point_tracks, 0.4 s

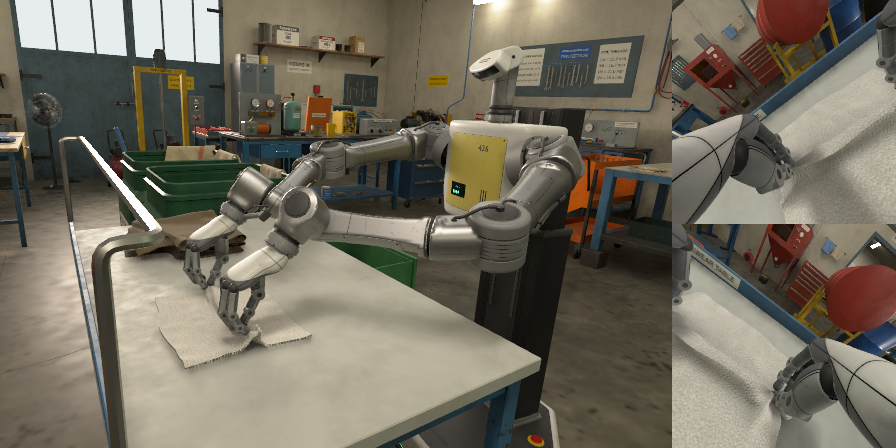R -286 127 989, -6 97 25, -84 9 -53, 0, tips 18 46 132, 26 62 135, 6 61 135, -11 56 131. L -170 180 810, -6 97 25, 85 -8 53, 0, tips 19 -51 131, 25 -60 135, 6 -59 134, -11 -57 131. Base. Camera 1236, 4 -96 -26
0: (206.6, 228.2, 0.959)
1: (211.8, 279.0, 0.994)
2: (202.9, 280.4, 0.984)
3: (0.018, 0.046, 0.132)
4: (0.026, 0.062, 0.135)
5: (0.006, 0.061, 0.135)
6: (-0.011, 0.056, 0.131)
10: (243.2, 259.2, 0.780)
11: (247.7, 319.9, 0.816)
12: (237.3, 322.0, 0.805)
13: (0.019, -0.051, 0.131)
14: (0.025, -0.060, 0.135)
15: (0.006, -0.059, 0.134)
16: (-0.011, -0.057, 0.131)
base: (0.000, 0.000, 0.000)

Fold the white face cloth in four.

0: (206.6, 234.3, 0.964)
1: (211.1, 284.8, 0.999)
2: (202.2, 286.1, 0.988)
3: (0.019, 0.061, 0.126)
4: (0.023, 0.049, 0.131)
5: (0.006, 0.056, 0.133)
10: (243.8, 267.7, 0.783)
11: (247.6, 328.1, 0.817)
12: (237.2, 330.3, 0.807)
13: (0.020, -0.064, 0.125)
14: (0.023, -0.050, 0.131)
15: (0.006, -0.056, 0.132)
